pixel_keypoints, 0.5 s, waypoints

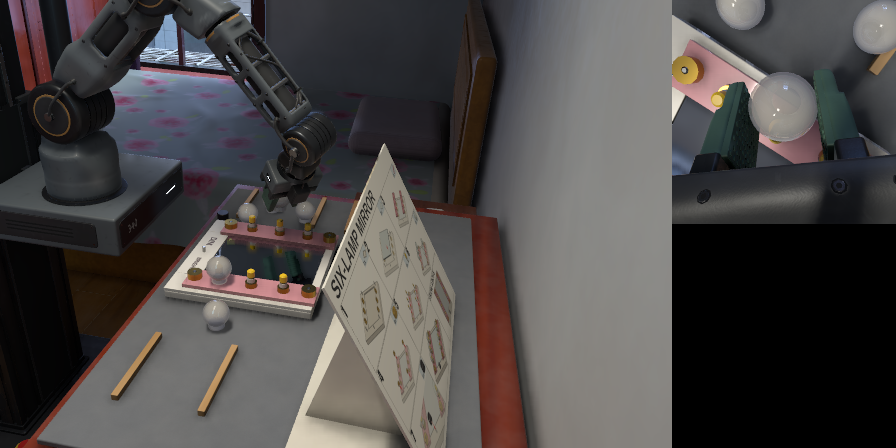R -107 -50 1139, -33 48 81, 86 -20 47, 40. Base. Camera 599, 6 -88 -47

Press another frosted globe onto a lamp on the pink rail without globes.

R443407491407470477427458484 B500500500
